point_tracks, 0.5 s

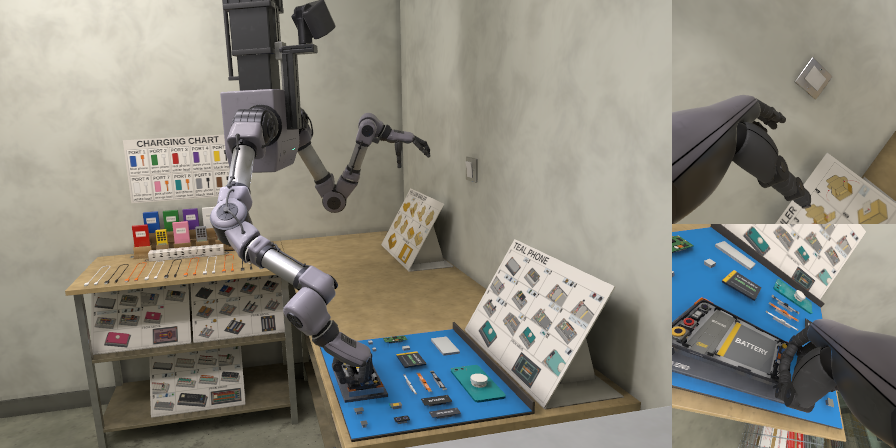R 45 370 1215, 5 97 22, 100 -4 -4, 0, tips 15 39 107, 21 49 108, 5 43 71, -11 40 63, -27 38 57. L 299 -249 2041, 43 83 37, -90 35 26, 96, tips 15 12 123, 26 -105 124, 5 -106 125, -16 -106 122, -40 -102 103. Base. Camera 665, -5 -97 -22
0: (352.3, 335.7, 1.189)
1: (350.3, 384.3, 1.216)
2: (359.0, 384.0, 1.215)
3: (0.015, 0.039, 0.107)
4: (0.021, 0.049, 0.108)
5: (0.005, 0.043, 0.071)
6: (-0.011, 0.040, 0.063)
7: (-0.027, 0.038, 0.057)
10: (400.6, 130.8, 1.998)
11: (398.4, 164.2, 2.056)
12: (426.7, 152.7, 2.026)
13: (0.015, 0.012, 0.123)
14: (0.026, -0.105, 0.124)
15: (0.005, -0.106, 0.125)
16: (-0.016, -0.106, 0.122)
17: (-0.040, -0.102, 0.103)
base: (0.000, 0.000, 0.000)

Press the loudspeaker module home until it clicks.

0: (351.0, 335.2, 1.192)
1: (348.7, 383.7, 1.219)
2: (357.5, 383.4, 1.218)
3: (0.016, 0.041, 0.108)
4: (0.021, 0.048, 0.108)
6: (-0.011, 0.040, 0.064)
7: (-0.027, 0.038, 0.058)
10: (400.5, 130.7, 1.999)
11: (398.3, 164.1, 2.058)
12: (426.5, 152.6, 2.028)
